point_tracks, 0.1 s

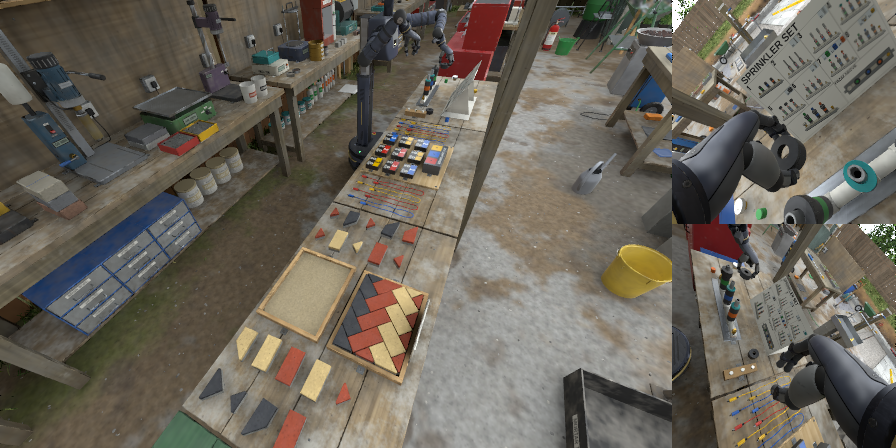R 459 -1052 1725, 5 69 72, 95 -26 18, 27, tips 15 26 124, 23 68 126, 7 68 125, -10 40 66, -21 39 59. L 836 -1224 2153, 5 69 72, -82 -38 43, 47, tips 14 -15 124, 24 -77 125, 6 -77 125, -10 -43 56, -22 -42 51. Base. Camera 959, -5 -69 -72
0: (412.4, 29.0, 1.638)
1: (406.0, 52.8, 1.721)
2: (412.9, 51.6, 1.730)
3: (0.015, 0.026, 0.124)
4: (0.023, 0.068, 0.126)
5: (0.007, 0.068, 0.125)
6: (-0.010, 0.040, 0.066)
7: (-0.021, 0.039, 0.059)
10: (447.4, 45.9, 2.067)
11: (439.4, 63.2, 2.167)
12: (448.0, 64.5, 2.138)
13: (0.014, -0.015, 0.124)
14: (0.024, -0.077, 0.125)
15: (0.006, -0.077, 0.125)
16: (-0.010, -0.043, 0.056)
17: (-0.022, -0.042, 0.051)
base: (0.000, 0.000, 0.000)

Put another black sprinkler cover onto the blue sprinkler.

0: (412.3, 29.2, 1.639)
1: (406.0, 52.9, 1.721)
2: (412.9, 51.8, 1.730)
6: (-0.010, 0.040, 0.065)
10: (443.1, 43.3, 2.047)
11: (436.0, 61.1, 2.143)
12: (443.0, 61.8, 2.125)
13: (0.016, -0.032, 0.121)
14: (0.024, -0.068, 0.124)
15: (0.006, -0.068, 0.123)
17: (-0.021, -0.041, 0.051)
